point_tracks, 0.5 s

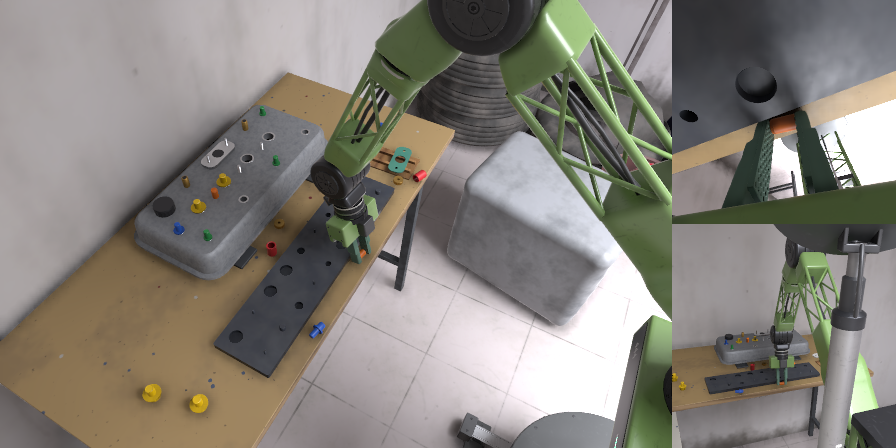R 58 74 1141, 20 74 64, 63 -60 49, 24. Camera 933, 0 -63 -77
0: (351.0, 216.0, 1.064)
1: (354.9, 262.7, 1.130)
2: (366.9, 250.2, 1.152)

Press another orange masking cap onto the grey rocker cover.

0: (350.8, 213.2, 1.058)
1: (358.0, 256.9, 1.130)
2: (363.6, 251.1, 1.140)
